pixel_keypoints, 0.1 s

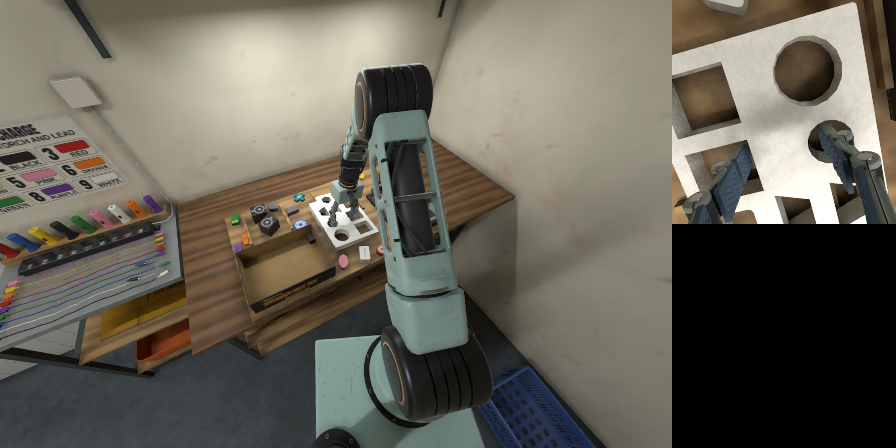R 26 -17 877, -8 66 75, -88 30 -36, 72. Base. Camera 724, 0 -63 -78

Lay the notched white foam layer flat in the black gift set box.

R509458499514488494498495504
